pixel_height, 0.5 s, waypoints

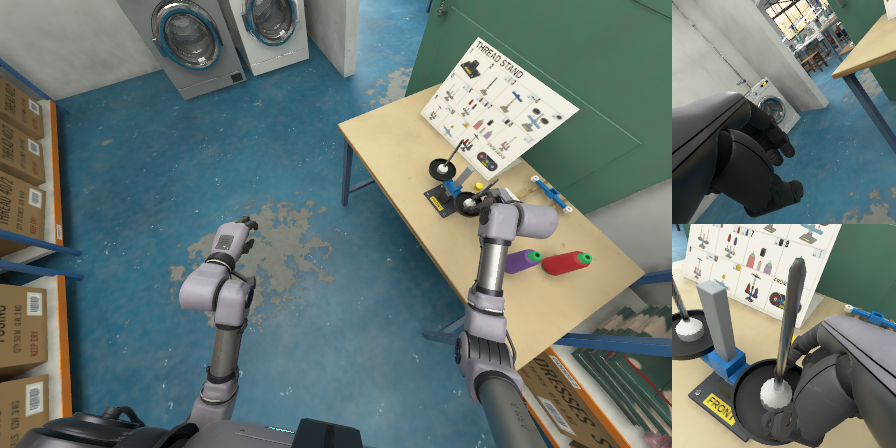R 433 626 340, -34 89 30, 75 7 66, 24, tips 15 19 124, 23 74 126, 5 43 74, -11 40 66, -27 38 59. L -247 619 233, 1 90 43, -10 43 -90, 25, tips 15 -27 124, 22 -67 125, 5 -67 125, -11 -40 66, -27 -38 59. Base. Head 9 67. Camera 738, 0 92 40, 100 0 0

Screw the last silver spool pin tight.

R472201111499387501499t500500500i501500500m500500500r500500500l500500499 L251233120500500500499t500500500i500500500m500500500r500499499l500500500 B500500500
